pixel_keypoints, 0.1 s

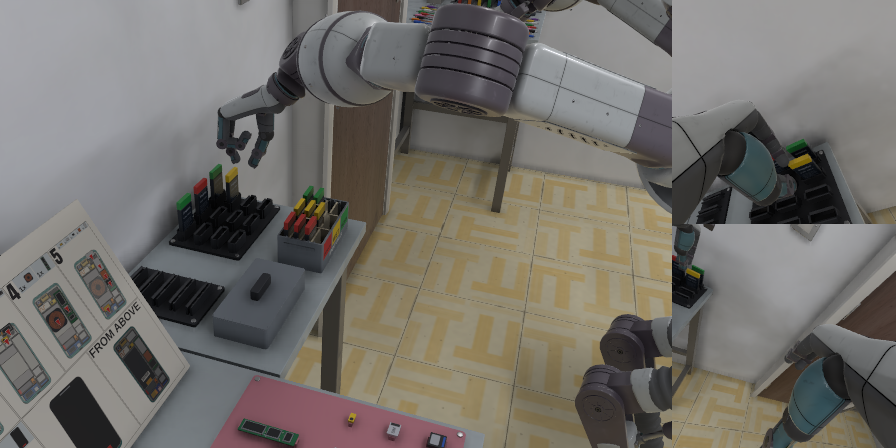R 279 -304 1442, -4 85 53, -83 -32 45, 119, tips 21 -14 152, 30 130 154, 6 130 155. L -182 -134 1338, -12 83 54, 98 19 -8, 5, tips 21 -40 154, 24 -76 155, 9 -54 93. Base. Camera 738, 4 -85 -53

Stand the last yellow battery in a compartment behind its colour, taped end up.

R636203500659298500599276500 L399317516401400515392398515t500500500i500500500m500500500 B500500500
